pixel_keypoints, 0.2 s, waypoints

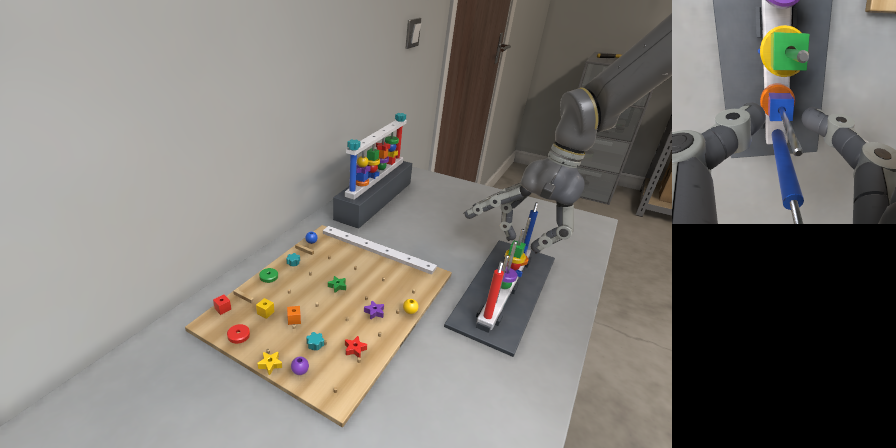R 406 28 931, -21 85 48, -80 -43 42, 33, tips 0 -29 175, 30 121 160, 0 27 178, -30 121 160. Base. Camera 595, 1 -85 -52

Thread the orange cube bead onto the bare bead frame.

R716413474704500475679484475t500500500i500503498m500500501r500503498 B500500500
